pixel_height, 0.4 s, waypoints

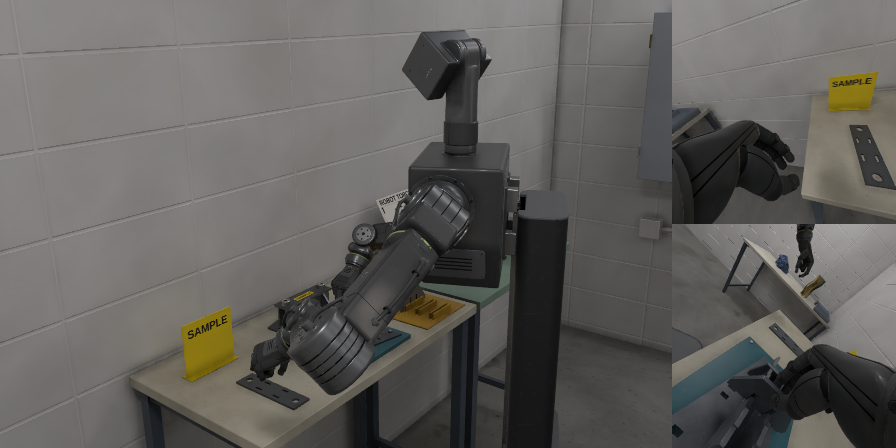R 12 751 1682, -4 100 -5, -59 -7 -80, 1, tips 13 31 104, 20 46 106, 5 45 106, -8 36 47, -18 35 43. L -146 680 1221, 5 89 44, 100 -1 -10, 14, tips 13 -26 104, 20 -52 105, 5 -52 105, -9 -33 56, -18 -33 50. Base. Camera 870, -1 29 96, 100 3 0

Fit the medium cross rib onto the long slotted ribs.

R347308117500500500499t500513495i499494498m499492495r500499500l500500500 L273370190500500500501t500500500i500499500m500500500r500500500l500500500 B500500500
